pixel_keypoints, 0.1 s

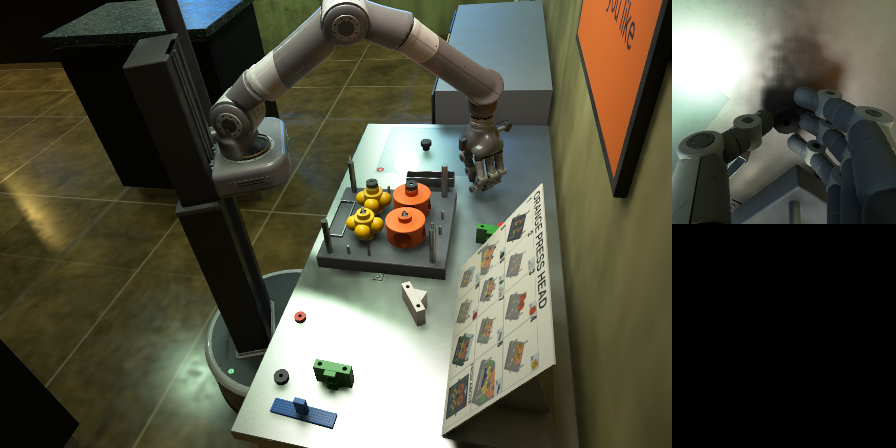R 405 -127 1382, 14 76 63, 41 54 -74, 26, tips 0 -23 174, 30 19 176, 0 27 178, -30 16 176. Base. Camera 863, -14 -76 -63

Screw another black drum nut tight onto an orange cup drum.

R642371492637422489644429497t500500501i500502501m500493498r500502501 B500500500
